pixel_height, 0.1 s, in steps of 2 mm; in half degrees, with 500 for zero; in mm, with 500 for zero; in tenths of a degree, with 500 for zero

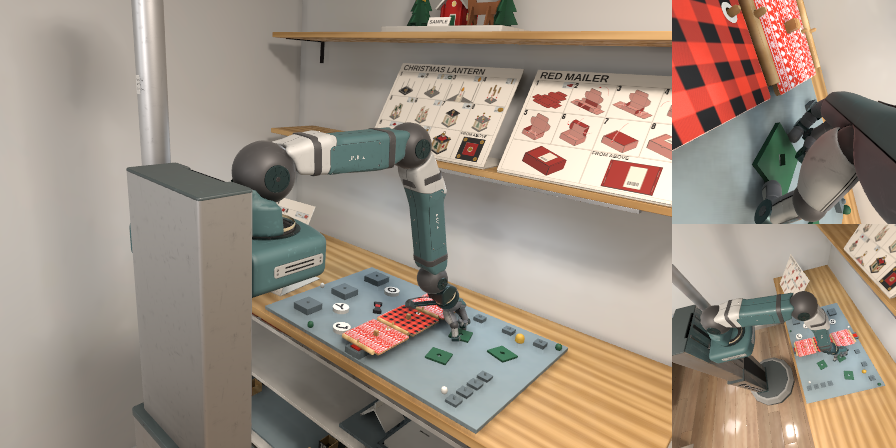R 382 690 1211, 35 91 -19, 48 0 88, 32, tips 16 14 108, 16 78 108, 7 44 74. Base. Camera 1582, 2 30 95, 100 -5 0

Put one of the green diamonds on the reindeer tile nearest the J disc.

R461335446500500500498t500502503i500499502m500500497
